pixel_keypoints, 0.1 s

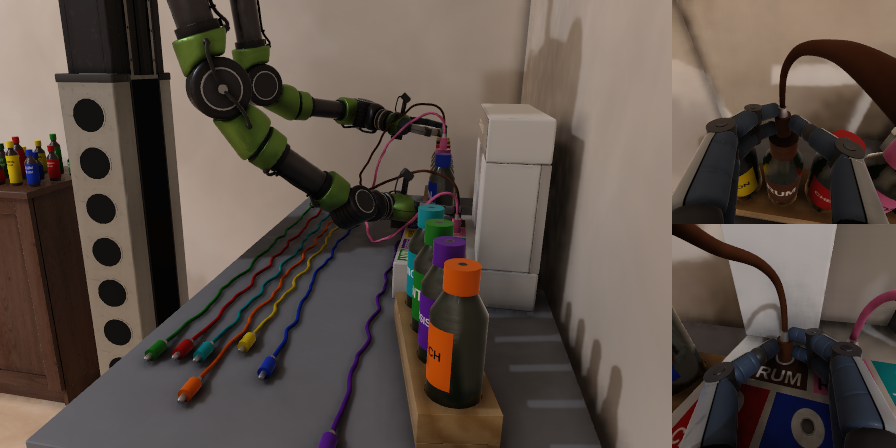R 253 -24 1122, 99 11 6, 4 22 -98, 8, tips 0 -12 143, 12 12 146, -12 14 147. L 289 -256 1434, 98 18 -3, -9 36 -93, 8, tips 0 12 143, 12 -13 146, -12 -13 146. Base. Camera 396, 0 -96 -29

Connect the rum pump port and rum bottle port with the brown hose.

R561472499614479496617482503t500531481i500474487m500472486 L560359503603371506602369501t500470482i500526487m500526487 B500500500
